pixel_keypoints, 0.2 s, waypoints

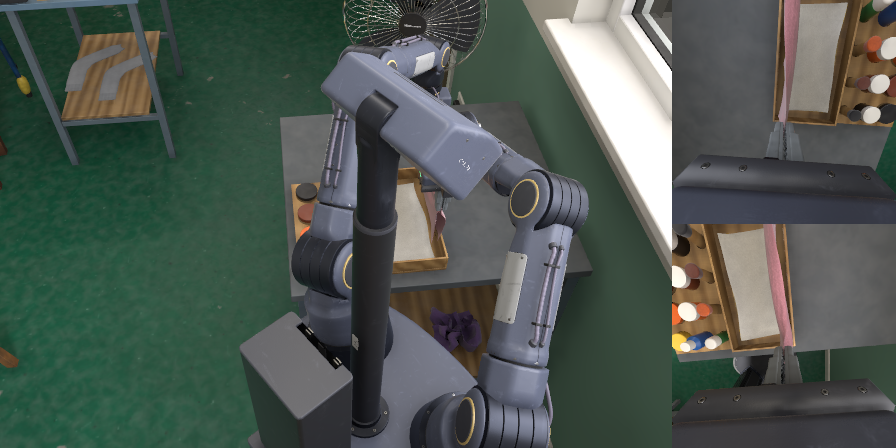R 228 -43 1420, 0 59 81, 100 -7 5, 2. L 204 -210 1561, 2 71 71, -100 8 -6, 2. Base. Camera 1238, -1 -65 -76

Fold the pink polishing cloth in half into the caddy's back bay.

R611418503597471502610470503 L588307503577371502589369503 B500500500
